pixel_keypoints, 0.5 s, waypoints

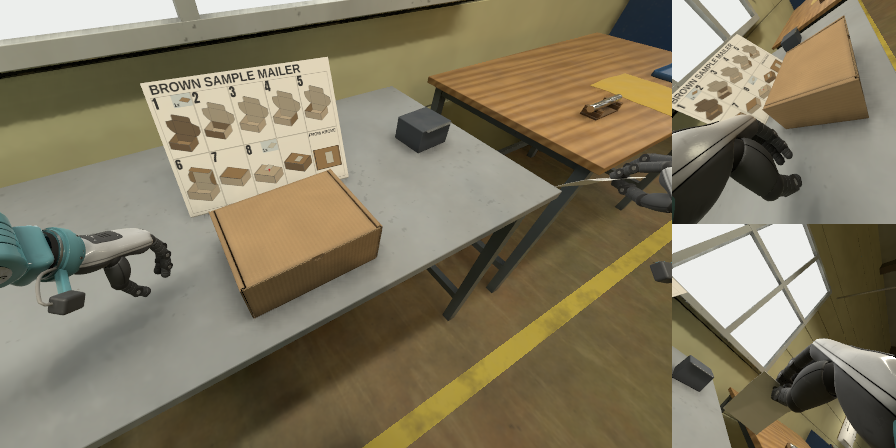R 500 -78 511, -8 -27 96, -5 -96 -27, 0, tips 15 42 124, 21 53 125, 5 54 125. L -308 94 491, 1 69 72, -32 68 -65, 25, tips 15 -27 124, 21 -66 125, 4 -68 125. Base. Head 0 48. Camera 1343, 0 -67 -74

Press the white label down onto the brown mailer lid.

R788449479712442482714425482t501508498i500492497m500496498 L343404575361504554376483548t500500501i500500501m500501500 B500500500
